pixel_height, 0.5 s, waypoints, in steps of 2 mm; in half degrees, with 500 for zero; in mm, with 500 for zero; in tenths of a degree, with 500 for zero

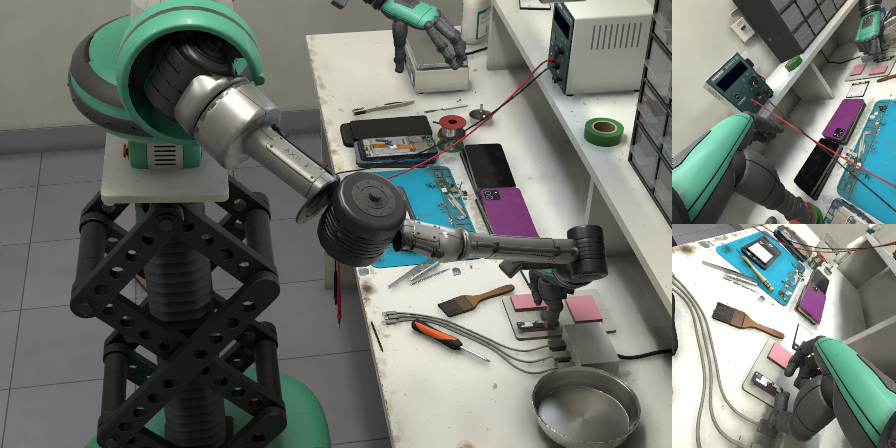R 307 1088 1286, 1 100 1, -12 -1 99, 13, tips 17 27 106, 18 67 108, 6 43 74, -10 40 66, -22 39 60. L 156 914 1783, 27 95 -15, -84 31 46, 96, tips 15 12 123, 21 -106 124, 4 -106 125, -13 -107 122, -28 -104 102. Base. Camera 1888, -1 58 81, 100 1 0

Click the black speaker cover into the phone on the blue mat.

R539327383500501500499t500500500i499500499m500500500r500500500l500500500 L426064487t500500500i500500500m500500500 B500500500
